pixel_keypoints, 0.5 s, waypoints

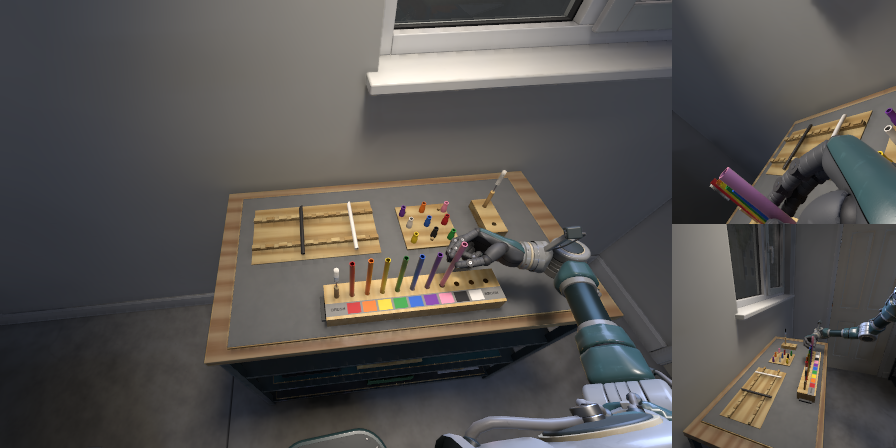R 257 76 639, -88 43 -19, -46 -71 54, 6, tips 15 36 124, 23 58 126, 6 58 125, -10 42 56, -22 42 51. Base. Head -10 52. Camera 716, 0 -61 -79

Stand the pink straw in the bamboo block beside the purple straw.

R662517507621559510615549505t501513496i499493498m500493497r500500500l501499500 B500500500
